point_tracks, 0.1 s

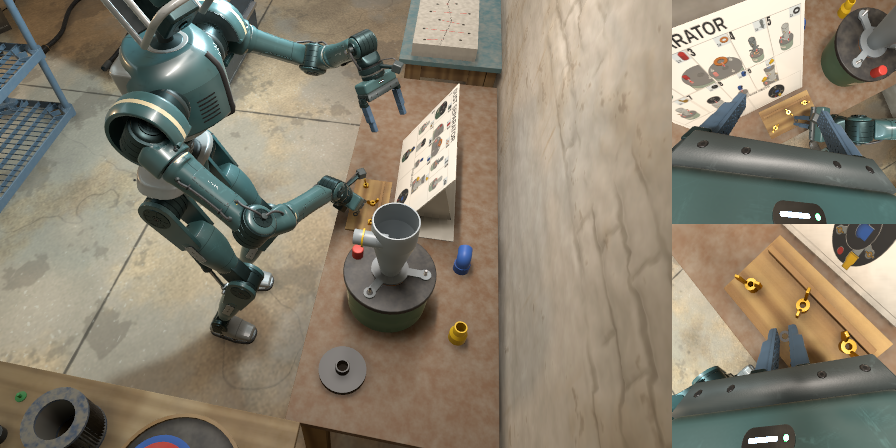R 68 -66 1548, 40 16 90, 75 51 -42, 14. L 144 -290 1348, 36 83 42, -75 53 -40, 100. Base. Camera 1198, -1 -62 -78
0: (342.0, 194.1, 1.440)
1: (352.4, 199.4, 1.556)
2: (360.7, 204.7, 1.541)
10: (372.9, 76.2, 1.297)
11: (371.6, 127.6, 1.324)
12: (402.2, 108.4, 1.372)
base: (0.000, 0.000, 0.000)

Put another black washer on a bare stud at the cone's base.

0: (342.0, 194.2, 1.441)
1: (352.6, 199.8, 1.556)
2: (360.4, 204.8, 1.542)
10: (373.1, 76.1, 1.297)
11: (371.8, 127.6, 1.324)
12: (402.4, 108.4, 1.372)
